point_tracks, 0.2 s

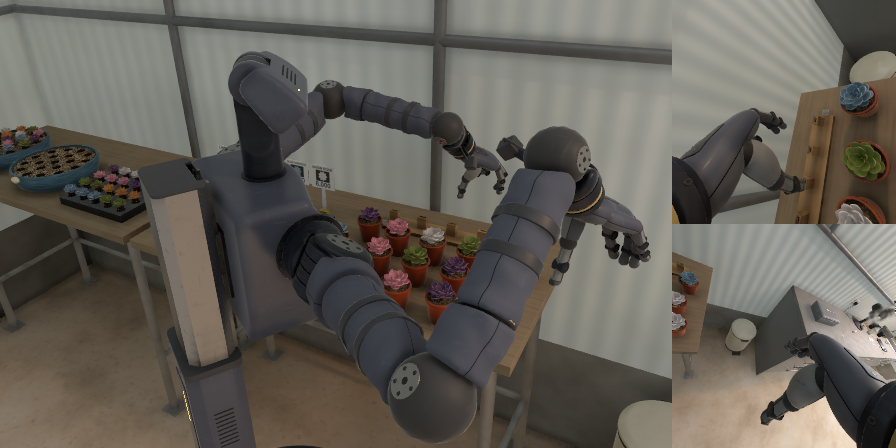R 356 58 847, 6 87 49, 89 -26 36, 96, tips 15 -12 123, 21 106 124, 4 106 125, -13 107 122, -28 104 102. L 357 -82 1491, 1 72 70, -97 17 -16, 83, tips 15 2 124, 24 -96 125, 6 -96 125, -10 -40 66, -22 -39 59. Base. Camera 875, -6 -87 -49
0: (600.4, 187.7, 0.788)
1: (555.6, 276.3, 0.826)
2: (616.7, 252.6, 0.868)
3: (0.015, -0.012, 0.123)
4: (0.021, 0.106, 0.124)
5: (0.004, 0.106, 0.125)
6: (-0.013, 0.107, 0.122)
7: (-0.028, 0.104, 0.102)
10: (486.8, 151.1, 1.407)
11: (459.2, 193.1, 1.482)
12: (498.0, 186.6, 1.499)
13: (0.015, 0.002, 0.124)
14: (0.024, -0.096, 0.125)
15: (0.006, -0.096, 0.125)
16: (-0.010, -0.040, 0.066)
17: (-0.022, -0.039, 0.059)
base: (0.000, 0.000, 0.000)

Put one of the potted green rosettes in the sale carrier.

0: (600.5, 187.8, 0.788)
1: (555.6, 276.3, 0.826)
2: (616.6, 252.6, 0.868)
10: (503.6, 163.8, 1.399)
11: (474.7, 204.1, 1.479)
12: (514.6, 198.6, 1.490)
17: (-0.021, -0.039, 0.060)
